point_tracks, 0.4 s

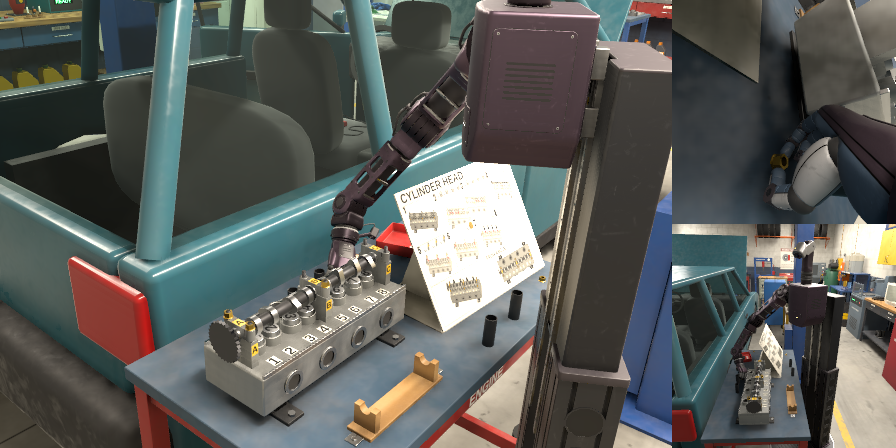R 2 157 1492, -33 88 34, 17 41 -90, 7, tips 14 22 90, 15 48 91, 5 37 62, -8 34 55, -18 33 50. Base. Camera 1559, 2 -91 -41
0: (353.7, 246.2, 1.452)
1: (334.9, 289.3, 1.505)
2: (336.9, 295.3, 1.480)
3: (0.014, 0.022, 0.090)
4: (0.015, 0.048, 0.091)
5: (0.005, 0.037, 0.062)
6: (-0.008, 0.034, 0.055)
7: (-0.018, 0.033, 0.050)
base: (0.000, 0.000, 0.000)

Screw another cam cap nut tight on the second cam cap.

0: (353.7, 246.3, 1.452)
1: (335.0, 289.6, 1.504)
2: (336.8, 295.0, 1.482)
3: (0.014, 0.025, 0.090)
4: (0.016, 0.046, 0.090)
7: (-0.018, 0.032, 0.050)
